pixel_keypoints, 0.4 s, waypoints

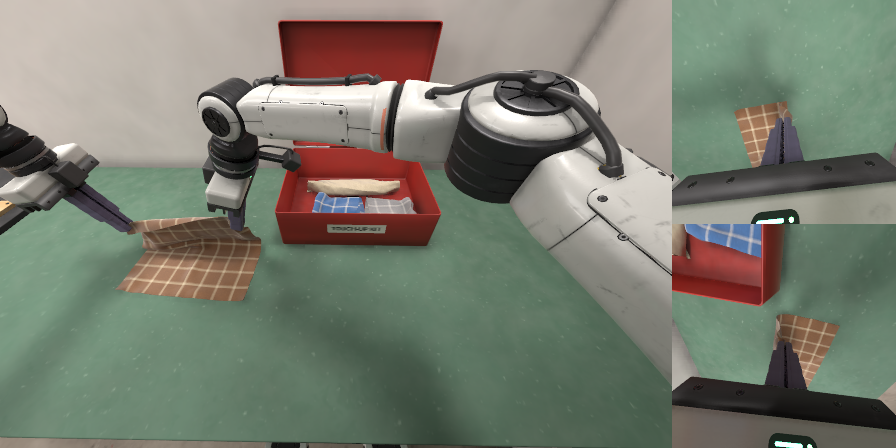R -209 -3 500, -30 54 78, -5 81 -58, 2. L -476 1 528, 19 61 77, 5 -79 62, 3. Base. Head 0 46. Camera 1280, 0 -70 -72

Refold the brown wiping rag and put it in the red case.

R396495473400536479398545487 L229481491291523499283540492 B500500500
